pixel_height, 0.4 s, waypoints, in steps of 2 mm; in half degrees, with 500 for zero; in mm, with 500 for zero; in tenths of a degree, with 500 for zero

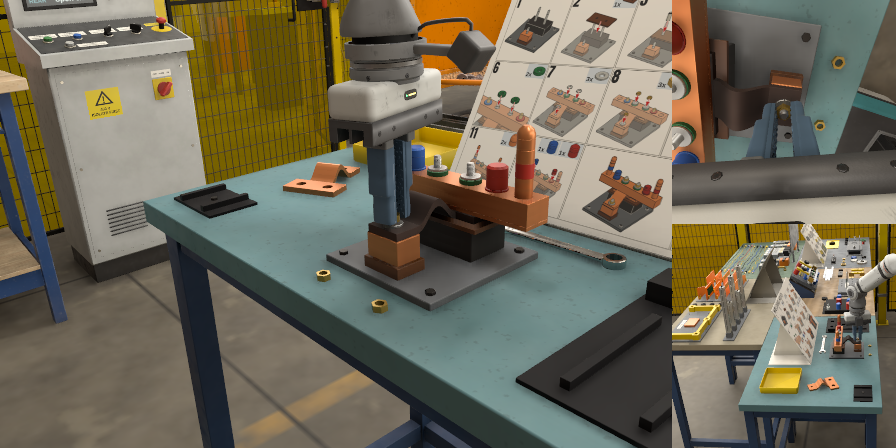R 40 199 544, 1 100 0, -63 0 -77, 12. Base. Camera 1120, -2 36 93, 100 6 0

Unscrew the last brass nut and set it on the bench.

R391207460500464500515 B500500500
